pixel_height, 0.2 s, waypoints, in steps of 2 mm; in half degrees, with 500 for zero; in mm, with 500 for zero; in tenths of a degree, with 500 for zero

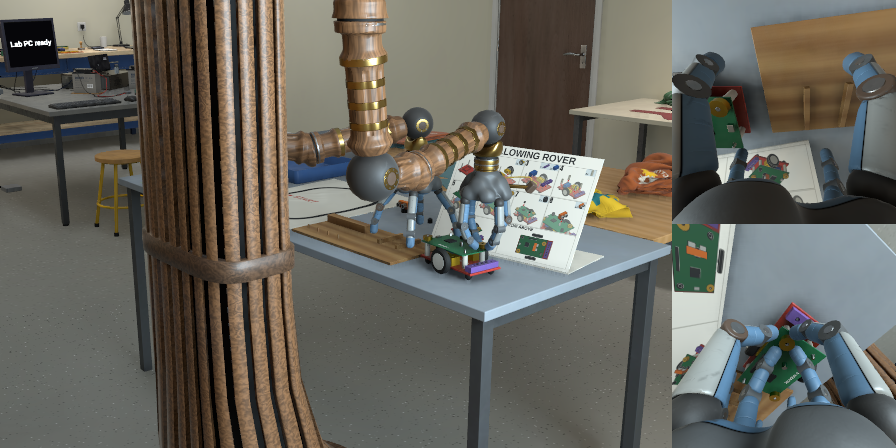R 358 608 2014, 0 100 0, -91 0 -42, 30, tips 0 -25 178, 24 0 178, 1 25 179, -21 2 177. L 204 622 2167, 0 100 0, -98 0 20, 195, tips 0 110 178, 110 0 178, 0 -110 179, -110 0 178. Base. Camera 1467, 0 27 96, 100 1 0

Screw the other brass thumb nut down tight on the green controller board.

R483240429500501500499t500501500i500500500m501499500r498499502 L414229423500500500499t500501500i499500500m500501500r501500500 B500500500
